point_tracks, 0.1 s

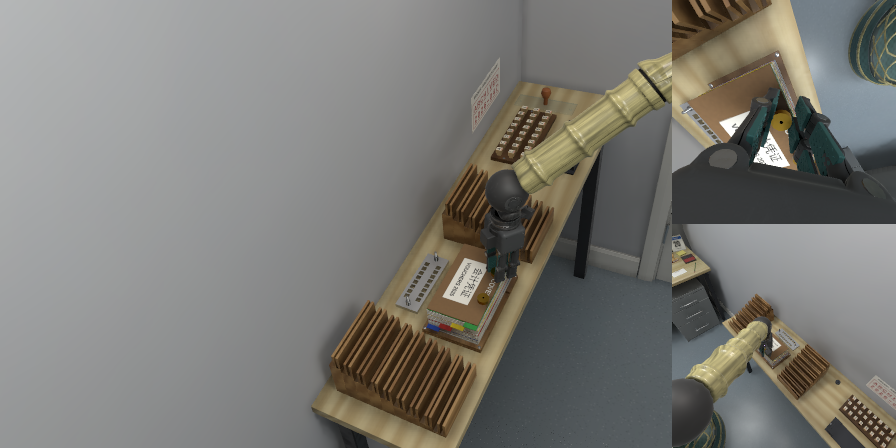R 372 98 1554, 11 72 69, 34 62 -70, 24. Base. Camera 1317, -17 -70 -70
0: (503.2, 228.8, 1.471)
1: (495.5, 260.3, 1.569)
2: (505.5, 273.3, 1.538)
base: (0.000, 0.000, 0.000)

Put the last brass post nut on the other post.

0: (504.7, 231.4, 1.466)
1: (502.0, 262.7, 1.562)
2: (502.9, 273.9, 1.539)
base: (0.000, 0.000, -0.001)
